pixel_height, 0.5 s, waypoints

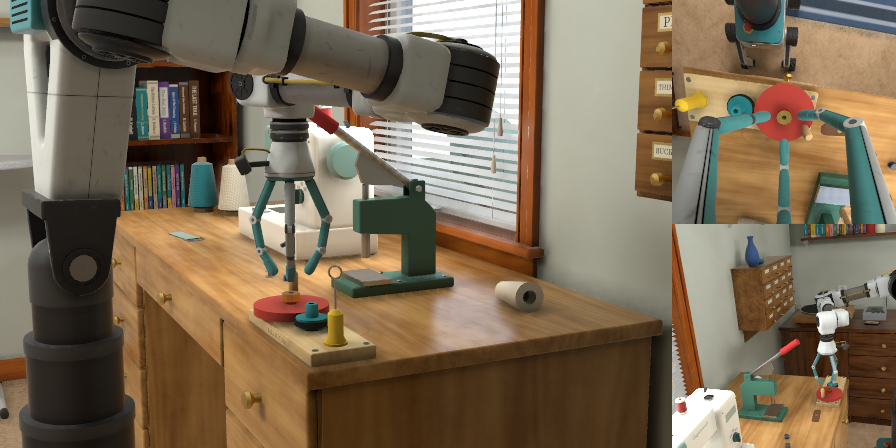R -74 302 1399, -1 100 0, -3 0 100, 48, tips 0 -30 199, 27 15 199, -26 16 199. Base. Camera 395, 0 16 99, 100 1 0

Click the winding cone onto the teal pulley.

R298257110500507496521t500489500i509506500m490505500 B500500500
